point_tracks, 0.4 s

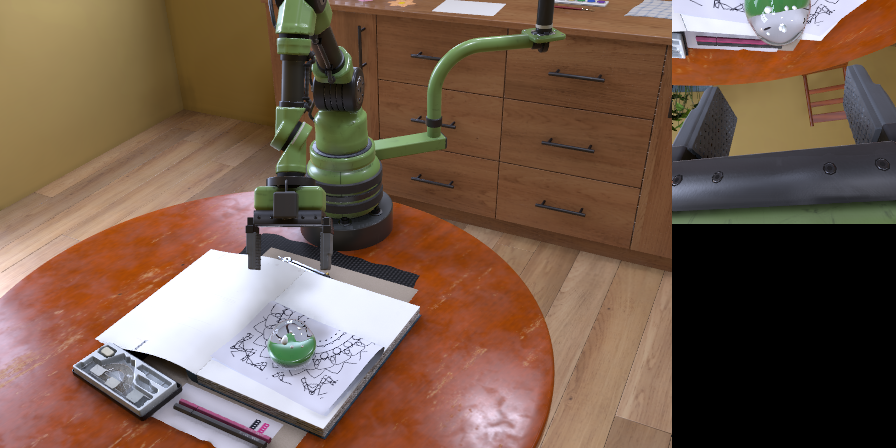R -65 53 1024, -1 100 -8, 99 0 -10, 89. Camera 736, -6 -85 -52
0: (289.9, 175.7, 1.033)
1: (250.6, 260.4, 1.030)
2: (327.7, 260.7, 1.018)

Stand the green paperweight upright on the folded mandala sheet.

0: (289.5, 169.7, 1.032)
1: (250.5, 254.6, 1.031)
2: (327.6, 254.8, 1.019)
